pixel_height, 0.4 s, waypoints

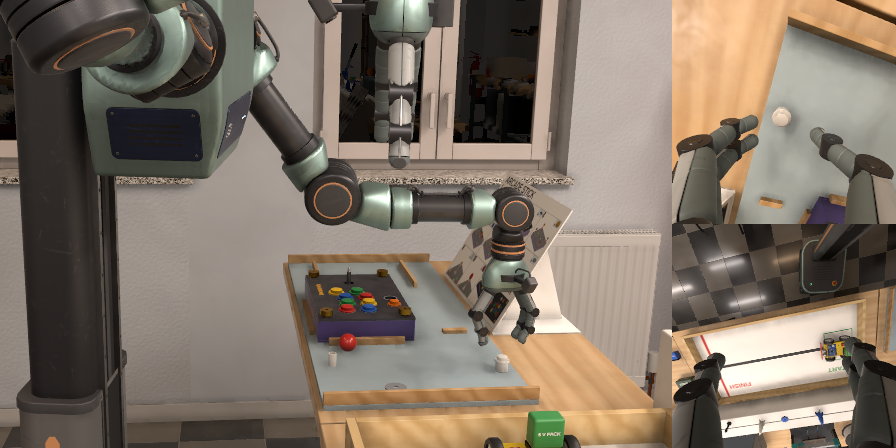R 58 115 826, 0 100 0, 3 0 100, 126, tips 0 -75 146, 12 74 147, -12 74 147. L 315 569 1545, 0 100 0, -93 0 -36, 57, tips 0 38 145, 12 -36 146, -12 -36 146. Base. Camera 649, 1 23 97, 100 -2 0

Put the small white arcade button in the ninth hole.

R396137534 L501349052499500501475t500487500i500513500m500512500 B500500500
